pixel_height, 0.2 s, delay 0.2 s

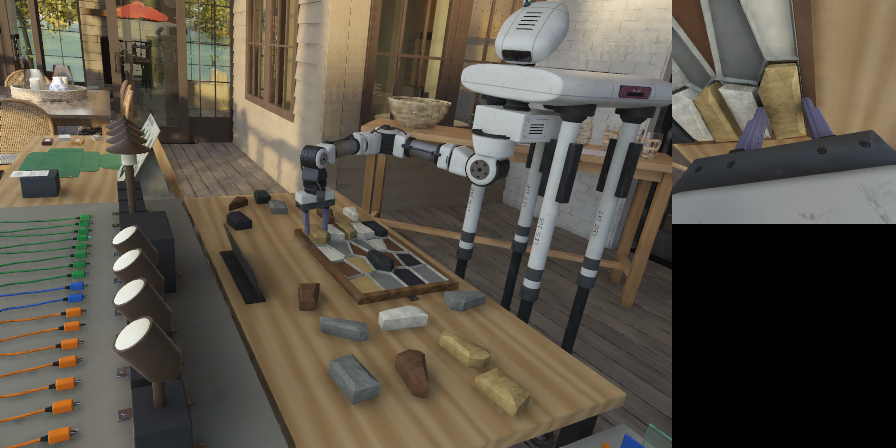R -20 517 1346, 9 100 4, -89 10 -45, 50. Base. Camera 564, 3 35 94, 100 -8 0

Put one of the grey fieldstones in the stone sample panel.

R315223061500500500514
